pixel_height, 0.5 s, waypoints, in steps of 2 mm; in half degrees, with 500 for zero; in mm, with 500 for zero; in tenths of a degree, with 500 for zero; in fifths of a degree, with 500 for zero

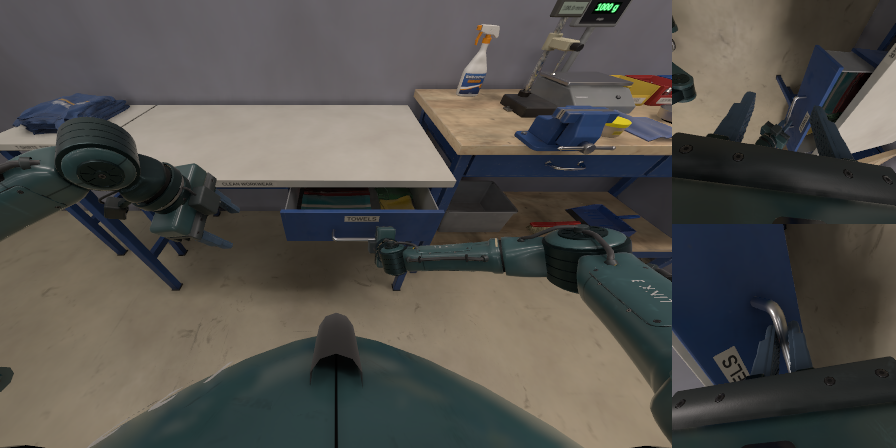R 138 556 475, 0 59 81, 0 81 -59, 12. L -208 312 299, 24 90 35, 2 -37 93, 64. Base. Head 0 46. Camera 1257, 0 72 70, 100 0 0

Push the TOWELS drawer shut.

R374222347499501501488 L227225472500500500500 B500500500 E500500
